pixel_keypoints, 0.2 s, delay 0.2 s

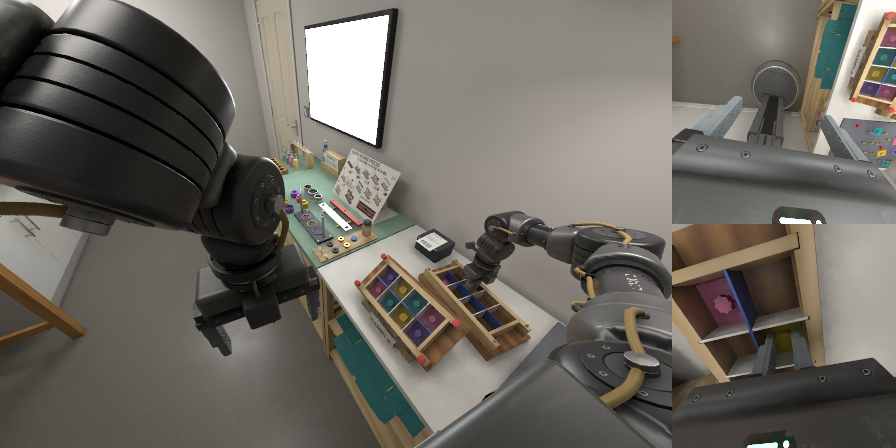R 484 231 808, 0 80 61, 94 -20 27, 21. L -90 143 314, 0 80 60, 91 -24 32, 110. Base. Camera 1588, 0 -80 -60

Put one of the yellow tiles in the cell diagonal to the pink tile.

R644563509629597512634596505 L416564499 B500500500
